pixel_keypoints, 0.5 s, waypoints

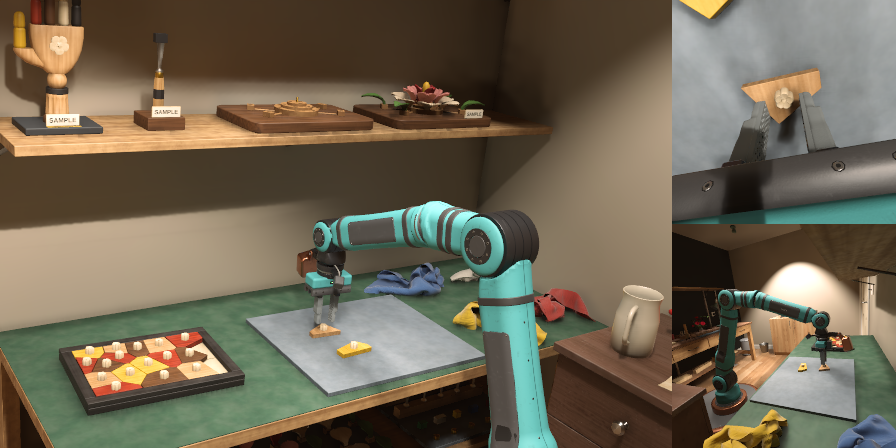R -29 240 2001, -10 95 30, -87 6 -49, 30. Camera 896, 10 -95 -30

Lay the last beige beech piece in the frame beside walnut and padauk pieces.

R491583502495646503478649503
